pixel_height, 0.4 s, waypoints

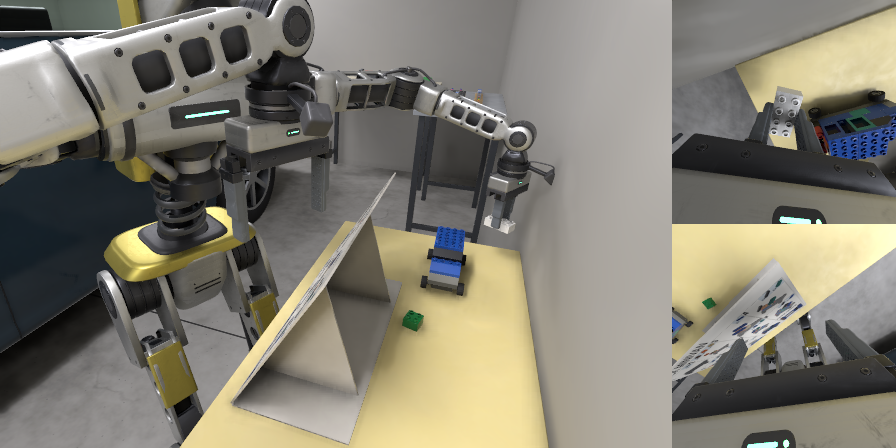R -60 211 437, 0 100 0, -71 0 -71, 110. L 414 419 861, 0 100 -1, -76 0 -65, 30. Base. Camera 532, 1 45 89, 100 -3 0

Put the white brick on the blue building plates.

R282214321 L475214142501572500488 B500500500
